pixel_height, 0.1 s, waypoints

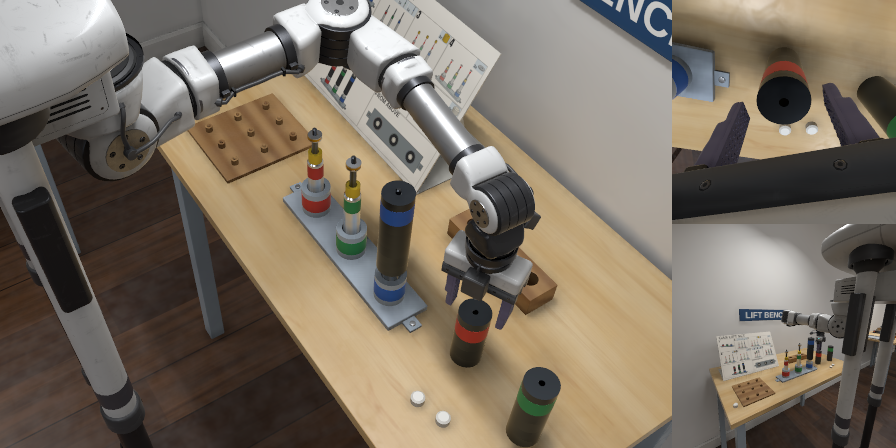R 210 947 669, 0 100 0, 84 0 -54, 70. Base. Camera 1074, 0 75 66, 100 0 0

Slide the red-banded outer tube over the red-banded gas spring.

R472320092500500500500 B501499500
